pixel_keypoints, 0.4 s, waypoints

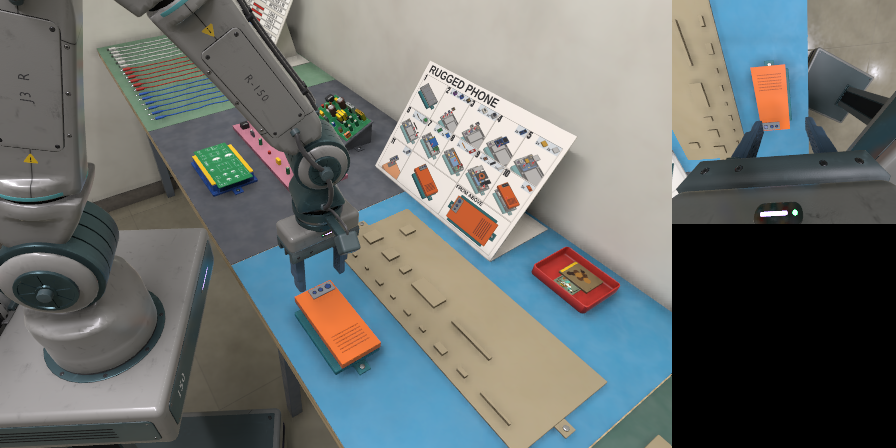R -25 78 709, 0 74 68, -85 36 -39, 60. Base. Camera 1523, 0 -74 -68

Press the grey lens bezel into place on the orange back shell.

done
